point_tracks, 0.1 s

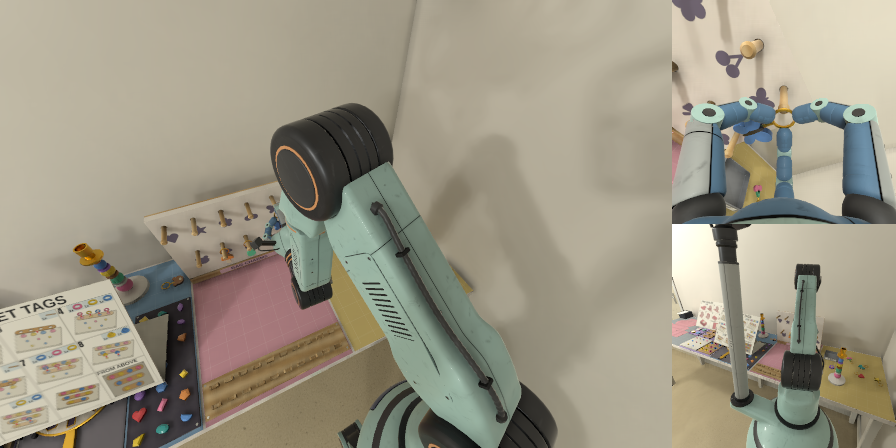R -160 -29 704, -42 -67 61, 77 -62 -15, 21, tips 0 -19 132, 16 9 132, -16 10 132. Base. Head -25 47. Camera 1562, 0 -68 -73
0: (291.3, 243.7, 0.631)
1: (272.0, 217.3, 0.707)
2: (283.0, 208.0, 0.701)
3: (0.000, -0.019, 0.132)
4: (0.016, 0.009, 0.132)
5: (-0.016, 0.010, 0.132)
base: (0.000, 0.000, 0.000)
head: (-0.436, 0.821)

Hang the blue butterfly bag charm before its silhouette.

0: (289.8, 239.5, 0.642)
1: (272.6, 212.1, 0.716)
2: (279.2, 206.0, 0.711)
3: (0.000, -0.016, 0.130)
4: (0.012, 0.007, 0.129)
5: (-0.011, 0.008, 0.130)
